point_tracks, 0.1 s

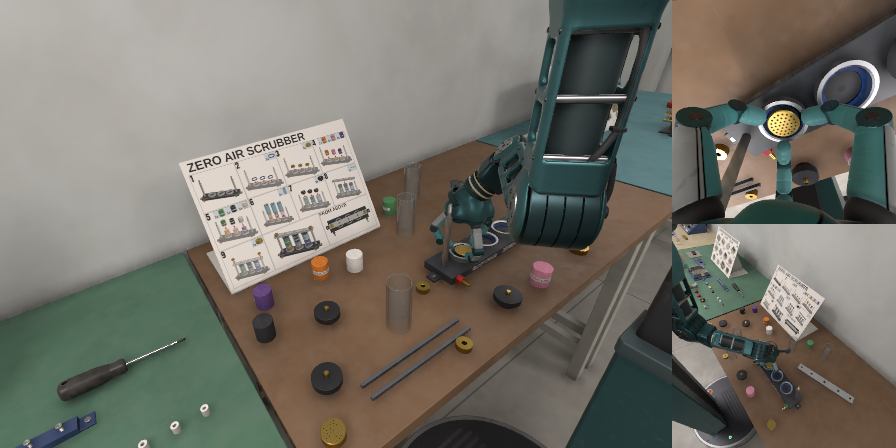R 287 61 809, 8 84 53, 89 18 -42, 46, tips 0 -31 136, 27 16 136, -27 16 136. Base. Camera 1336, -8 -84 -53
0: (468.9, 203.6, 0.745)
1: (447.6, 246.9, 0.823)
2: (477.8, 253.2, 0.795)
3: (0.000, -0.031, 0.136)
4: (0.027, 0.016, 0.136)
5: (-0.027, 0.016, 0.136)
base: (0.000, 0.000, 0.000)

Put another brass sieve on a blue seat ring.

0: (469.2, 201.1, 0.742)
1: (447.4, 244.7, 0.820)
2: (478.6, 251.1, 0.791)
3: (0.000, -0.032, 0.136)
4: (0.028, 0.017, 0.136)
5: (-0.028, 0.017, 0.136)
